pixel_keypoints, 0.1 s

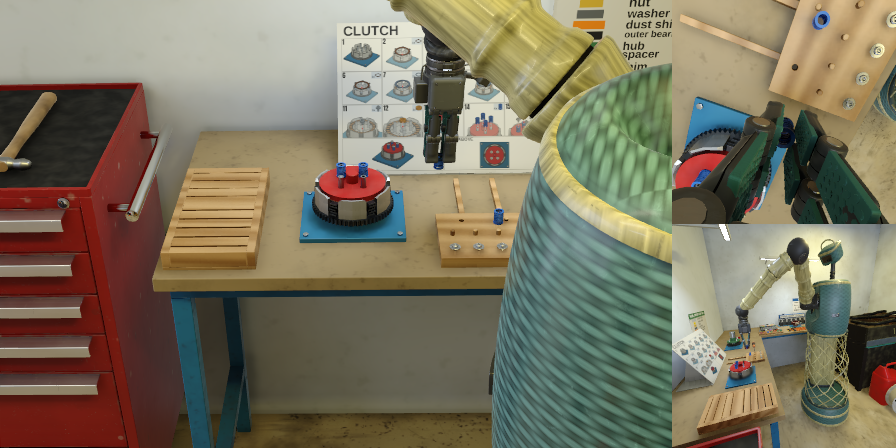R 177 -127 1579, 0 85 53, 5 53 -85, 13. Base. Camera 895, -3 -85 -53

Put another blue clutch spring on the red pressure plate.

R573286505570379501571387508 B500500500
